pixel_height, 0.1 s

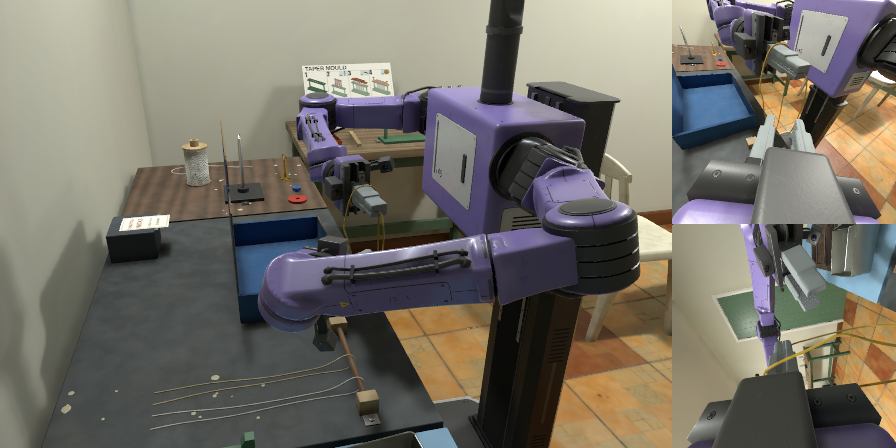R 64 337 795, 38 5 -92, -2 100 5, 0. L 27 391 726, 37 26 89, 92 0 -38, 27. Base. Camera 626, 0 42 91, 100 0 0

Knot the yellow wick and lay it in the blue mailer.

R375207289500500500500 L360249221500500500497 B500500500
